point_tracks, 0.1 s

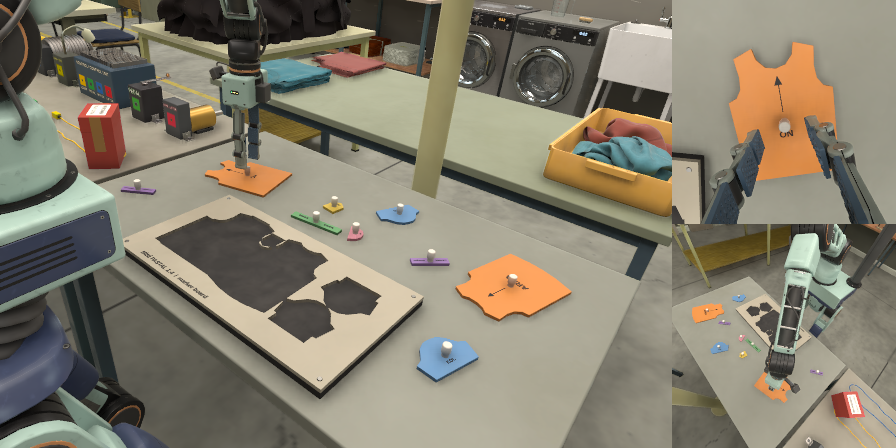R -199 -156 1105, -7 86 51, 31 -47 83, 50. Base. Camera 498, 7 -85 -52
0: (245.0, 101.0, 1.043)
1: (239.2, 159.2, 1.076)
2: (253.5, 148.1, 1.134)
base: (0.000, 0.000, 0.000)

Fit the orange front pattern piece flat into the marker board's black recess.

0: (245.4, 110.3, 1.055)
1: (242.1, 165.6, 1.097)
2: (251.4, 158.1, 1.135)
